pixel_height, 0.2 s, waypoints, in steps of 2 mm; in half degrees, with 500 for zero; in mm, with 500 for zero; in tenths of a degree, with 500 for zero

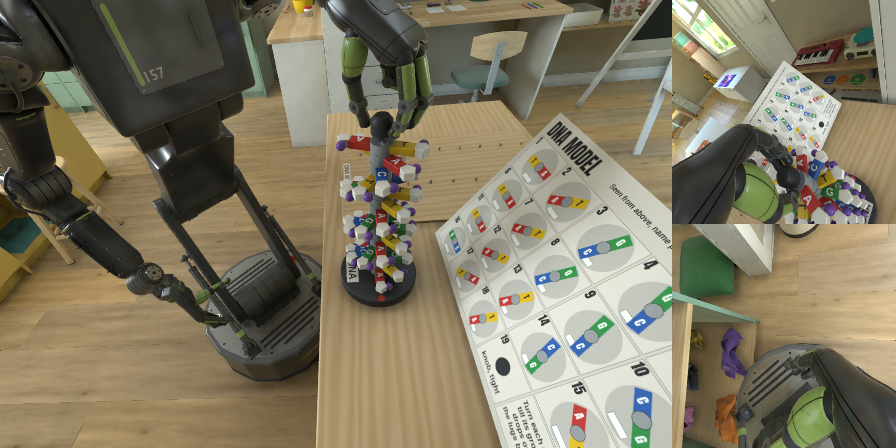R -377 762 460, 70 48 54, -4 77 -64, 96, tips 15 -12 123, 21 106 124, 4 106 125, -13 107 122, -28 104 102. L 40 183 350, 0 100 -1, -83 0 55, 29, tips 15 -25 124, 23 -69 125, 6 -69 125, -10 -41 63, -22 -39 57. Base. Camera 1307, -6 71 70, 100 8 0

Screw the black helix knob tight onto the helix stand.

R227300273500500500500 L380120562500445500501t500500500i500499500m500499500r500500501l500500502 B500500500
